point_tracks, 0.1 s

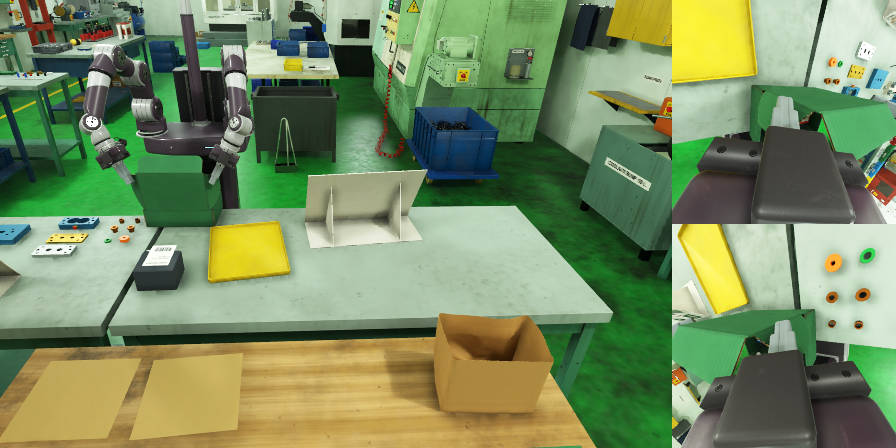R -738 -155 1563, 48 84 25, -88 45 16, 0. L -444 -157 1578, -49 85 20, -86 -44 -26, 0. Base. Camera 1695, 2 -87 -49
0: (107.9, 150.0, 1.533)
1: (130.6, 178.4, 1.561)
2: (126.1, 181.0, 1.565)
10: (226.6, 150.1, 1.555)
11: (209.3, 178.2, 1.575)
12: (214.5, 180.7, 1.581)
base: (0.000, 0.000, 0.000)

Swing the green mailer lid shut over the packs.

0: (112.3, 149.9, 1.534)
1: (134.9, 178.2, 1.563)
2: (130.4, 180.8, 1.566)
10: (222.5, 150.1, 1.554)
11: (205.1, 178.1, 1.575)
12: (210.3, 180.7, 1.581)
